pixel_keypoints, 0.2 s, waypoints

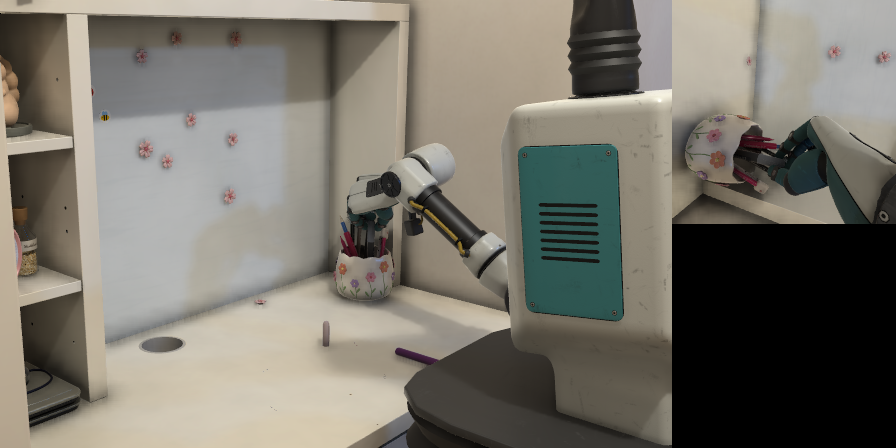R 65 -2 1575, 7 44 90, -99 -6 11, 2, tips 21 33 125, 20 57 125, 5 44 112, -10 38 106, -21 42 98. Camera 513, 1 -97 -23

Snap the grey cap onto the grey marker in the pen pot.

R526465504537509502528510502t501510497i500496498m499505507r500501500l500500500
